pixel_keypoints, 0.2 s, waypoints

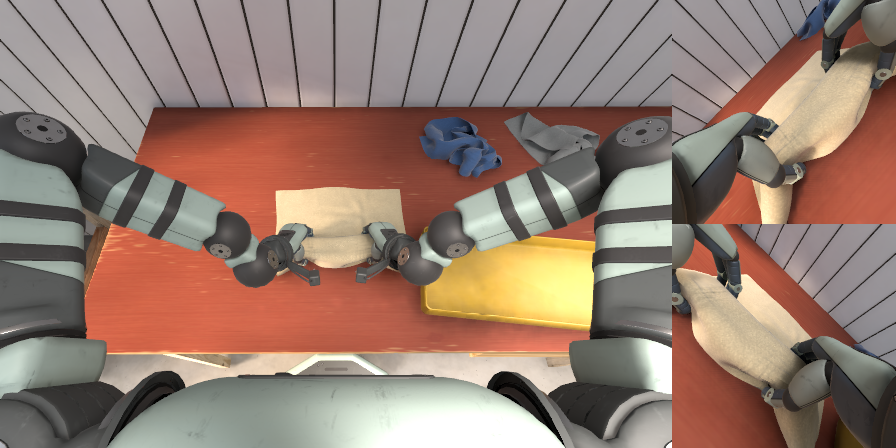R 71 56 703, -22 46 86, -13 -89 44, 36, tips 13 17 104, 18 66 105, 3 65 105, -10 74 102. L -64 59 701, 21 45 87, -15 89 -43, 34, tips 13 -18 104, 18 -65 105, 4 -64 105, -10 -60 102. Base. Head 0 62. Camera 1513, 0 -47 -88

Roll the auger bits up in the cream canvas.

R551500500534553502529521498t499501500i500499500m500499500r500500500 L451502500468554502472524498t500500500i500503500m500499500r500500500 B500500500 E501499
